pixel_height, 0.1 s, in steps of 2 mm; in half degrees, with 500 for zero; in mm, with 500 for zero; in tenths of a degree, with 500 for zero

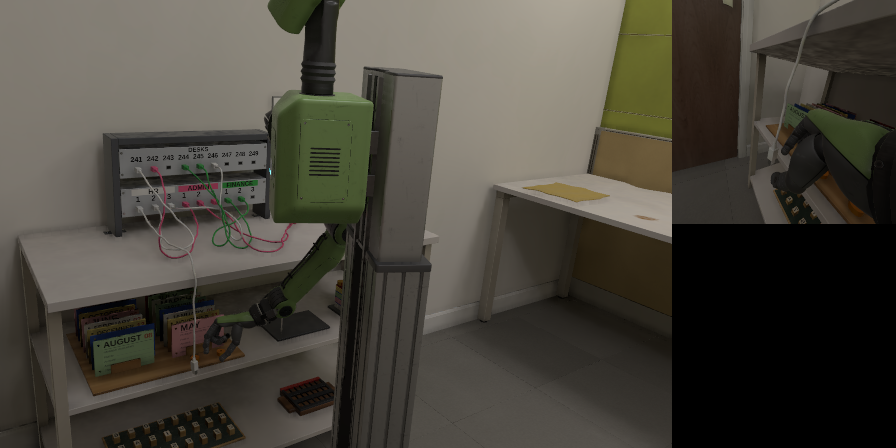R -269 809 1368, -35 84 -41, -94 -30 18, 18, tips 15 24 124, 15 70 125, 7 44 74, -10 40 66. Base. Camera 1352, 2 30 95, 100 -7 0

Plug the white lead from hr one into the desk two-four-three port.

R213351271481515490501t500500500i500500500m500500500r500500500 B500500500
